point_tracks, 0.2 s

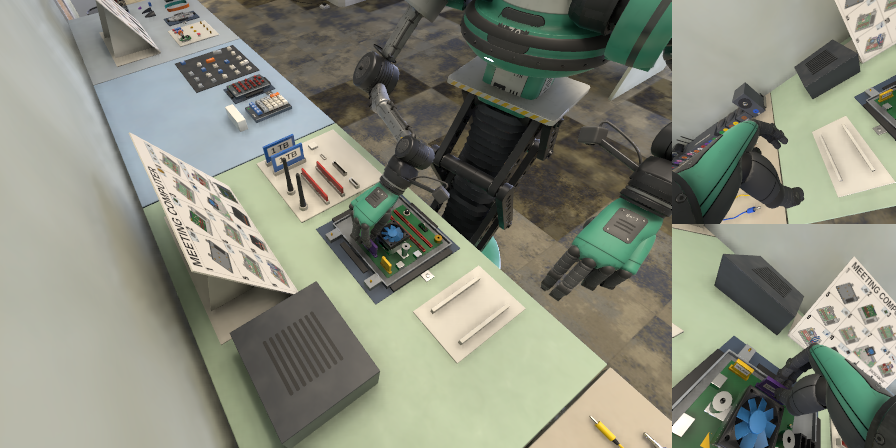R 76 36 797, -3 66 75, -82 41 -40, 0, tips 14 39 124, 24 53 125, 6 53 125, -10 43 56, -22 42 51. L 362 75 542, 4 61 79, 73 -56 39, 68, tips 16 -5 125, 23 -88 126, 6 -89 126, -10 -40 66, -21 -39 59. Base. Camera 703, -5 -61 -79
0: (374.2, 202.2, 0.707)
1: (371.3, 236.7, 0.801)
2: (364.6, 240.4, 0.794)
3: (0.014, 0.039, 0.124)
4: (0.024, 0.053, 0.125)
5: (0.006, 0.053, 0.125)
6: (-0.010, 0.043, 0.056)
7: (-0.022, 0.042, 0.051)
10: (609.6, 223.9, 0.447)
11: (577.6, 253.8, 0.559)
12: (551.0, 288.1, 0.525)
13: (0.016, -0.005, 0.125)
14: (0.023, -0.088, 0.126)
15: (0.006, -0.089, 0.126)
16: (-0.010, -0.040, 0.066)
17: (-0.021, -0.039, 0.059)
base: (0.000, 0.000, 0.000)

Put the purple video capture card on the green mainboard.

0: (374.2, 202.6, 0.708)
1: (371.4, 236.9, 0.802)
2: (364.5, 240.7, 0.794)
3: (0.022, 0.081, 0.098)
4: (0.017, 0.029, 0.112)
5: (0.005, 0.032, 0.112)
6: (-0.010, 0.043, 0.055)
7: (-0.021, 0.042, 0.051)
10: (609.6, 224.0, 0.447)
11: (577.6, 253.9, 0.559)
12: (551.1, 288.1, 0.525)
13: (0.015, -0.005, 0.125)
